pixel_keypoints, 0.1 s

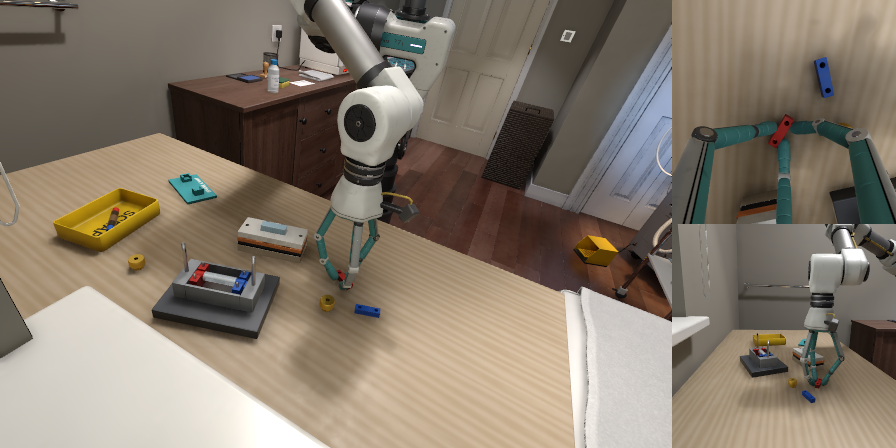R 11 96 620, -14 82 56, -80 24 -55, 17, tips 0 -16 200, 13 8 199, -11 7 200. Base. Camera 1214, 14 -82 -55

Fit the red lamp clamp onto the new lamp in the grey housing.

R516497500510575495500580506t500509497i492495497m505497497 B500500500
